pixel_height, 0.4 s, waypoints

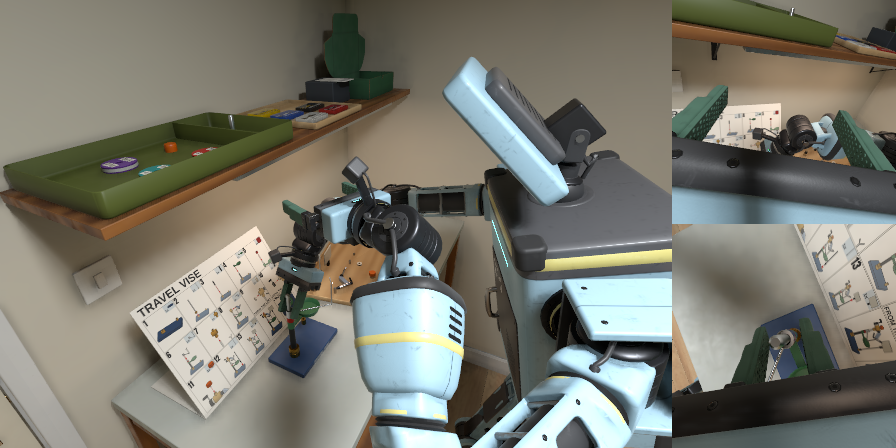R -138 610 681, -31 86 -40, -77 1 64, 32. L -37 255 566, -57 7 82, 82 -1 58, 110. Base. Camera 782, -2 48 88, 100 4 0

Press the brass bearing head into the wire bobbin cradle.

R296289207498496500500 B500500500
